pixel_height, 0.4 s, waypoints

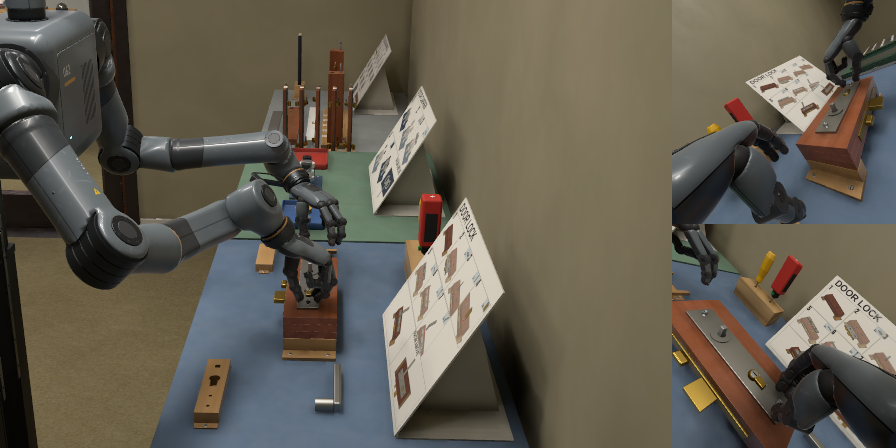R -34 721 1473, 0 100 0, 97 -1 26, 16, tips 17 31 124, 25 63 125, 6 63 125, -13 40 66. L -15 736 1773, 17 93 -32, -75 33 57, 64, tips 17 -6 124, 27 -87 125, 6 -87 124, -13 -40 67. Base. Camera 826, 1 37 93, 100 -3 0

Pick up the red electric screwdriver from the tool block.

R302287133502497495501t500500500i500500500m500500500r500500500 L334218144511510489498t500499500i500501500m500501500r500500500 B500500500
